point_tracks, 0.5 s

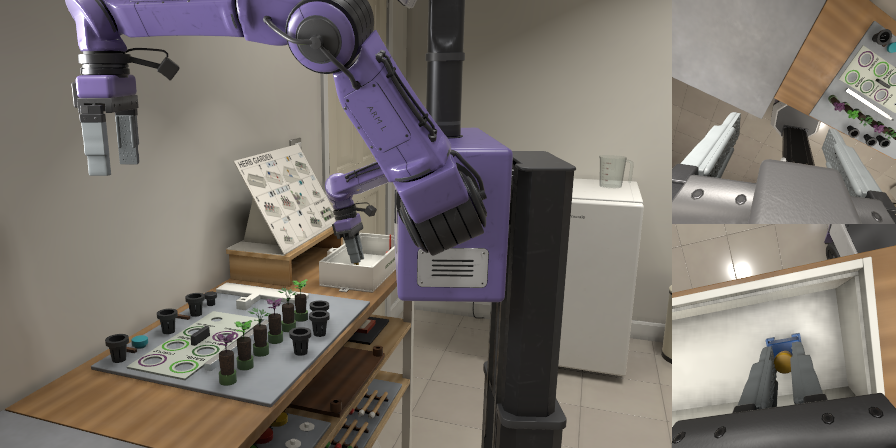R 62 98 1843, 25 96 15, -38 24 -89, 20. L -323 -91 914, 1 97 24, 7 -24 97, 94. Base. Camera 613, -1 -97 -24
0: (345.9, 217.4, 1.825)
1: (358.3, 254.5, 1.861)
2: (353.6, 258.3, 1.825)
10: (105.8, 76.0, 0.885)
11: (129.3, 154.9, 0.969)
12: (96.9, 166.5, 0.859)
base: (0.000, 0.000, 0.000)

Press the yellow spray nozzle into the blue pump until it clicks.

0: (345.5, 218.2, 1.828)
1: (357.2, 255.9, 1.856)
2: (354.1, 258.4, 1.833)
10: (105.5, 76.1, 0.888)
11: (129.0, 154.9, 0.972)
12: (96.7, 166.3, 0.862)
